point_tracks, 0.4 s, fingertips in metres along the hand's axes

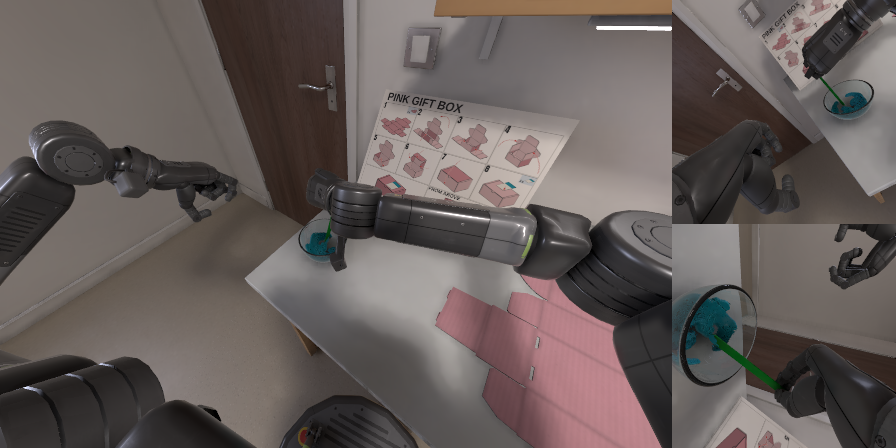R 2 -72 538, 37 -20 91, -91 -25 32, 0, tips 15 40 123, 22 51 125, 7 50 125, -10 43 56, -22 42 51. L -253 -34 489, 11 63 77, -62 65 -44, 22, tips 16 -21 107, 16 -73 108, 6 -44 74, -10 -40 66, -22 -39 59. Base. Head 24 38. Camera 1270, -6 -68 -73
0: (312.9, 197.9, 0.429)
1: (339.7, 193.9, 0.535)
2: (332.1, 192.2, 0.541)
3 thumb: (0.015, 0.040, 0.123)
4 index: (0.022, 0.051, 0.125)
5 middle: (0.007, 0.050, 0.125)
6 ring: (-0.010, 0.043, 0.056)
7 little: (-0.022, 0.042, 0.051)
10: (184.7, 161.2, 0.397)
11: (210.9, 213.7, 0.480)
12: (227.3, 201.7, 0.498)
13 thumb: (0.016, -0.021, 0.107)
14 index: (0.016, -0.073, 0.108)
15 middle: (0.006, -0.044, 0.074)
16 ring: (-0.010, -0.040, 0.066)
17 little: (-0.022, -0.039, 0.059)
base: (0.000, 0.000, 0.000)
head: (0.418, 0.670)

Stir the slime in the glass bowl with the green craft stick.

0: (300.0, 201.7, 0.425)
1: (329.6, 196.8, 0.531)
2: (322.0, 195.0, 0.537)
3 thumb: (0.016, 0.066, 0.110)
4 index: (0.020, 0.038, 0.120)
5 middle: (0.004, 0.036, 0.116)
7 little: (-0.021, 0.041, 0.051)
10: (184.7, 161.2, 0.397)
11: (211.0, 213.7, 0.479)
12: (227.2, 201.8, 0.498)
16 ring: (-0.010, -0.040, 0.065)
17 little: (-0.021, -0.039, 0.059)
head: (0.416, 0.670)
